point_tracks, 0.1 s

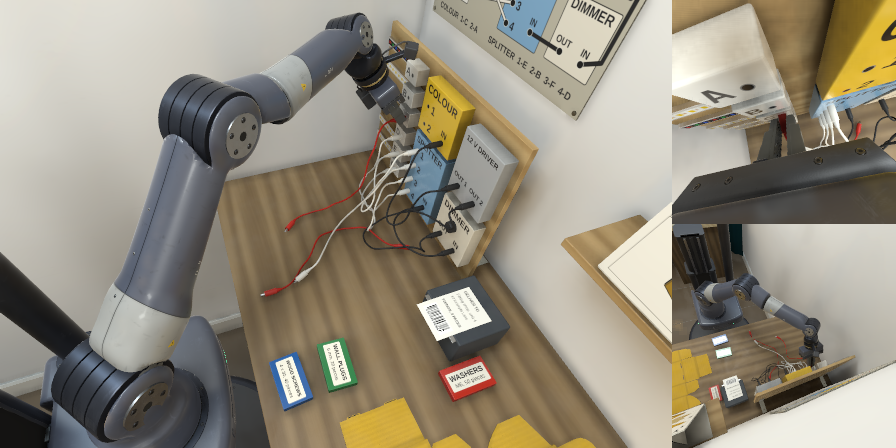R 136 -238 847, 51 40 76, 34 72 -60, 10. Base. Camera 719, 2 -65 -76
0: (373.4, 77.2, 0.756)
1: (394.1, 110.9, 0.856)
2: (400.1, 118.5, 0.838)
base: (0.000, 0.000, 0.000)

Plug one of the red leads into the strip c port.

0: (372.6, 77.0, 0.754)
1: (391.9, 109.1, 0.859)
2: (401.0, 120.4, 0.832)
